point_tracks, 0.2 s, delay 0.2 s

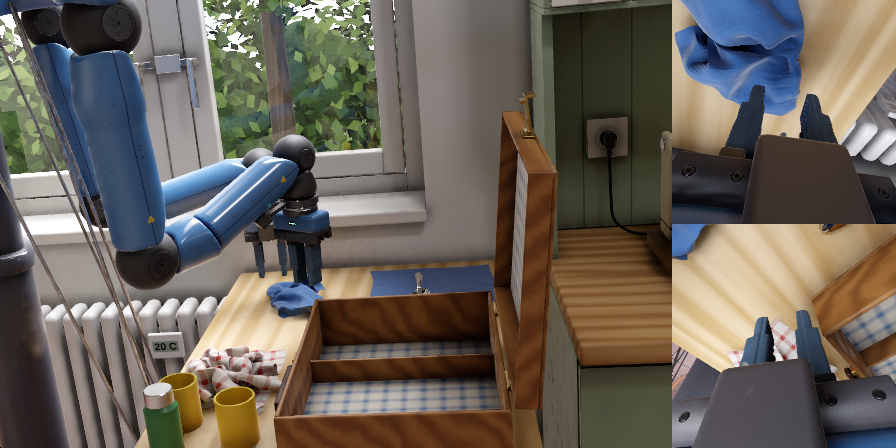R -52 95 1571, 10 95 28, 80 10 -59, 24. L -133 97 1818, 10 95 28, -100 10 0, 36. Base. Camera 659, -10 -95 -28
0: (299.4, 211.9, 1.537)
1: (297.2, 273.6, 1.584)
2: (316.0, 276.7, 1.558)
10: (265.2, 214.4, 1.784)
11: (258.7, 270.3, 1.818)
12: (285.2, 267.7, 1.818)
base: (0.000, 0.000, 0.000)

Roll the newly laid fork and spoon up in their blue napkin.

0: (299.4, 211.9, 1.537)
1: (297.1, 273.6, 1.584)
2: (316.0, 276.7, 1.558)
10: (266.7, 211.3, 1.794)
11: (260.4, 267.8, 1.823)
12: (286.4, 263.5, 1.834)
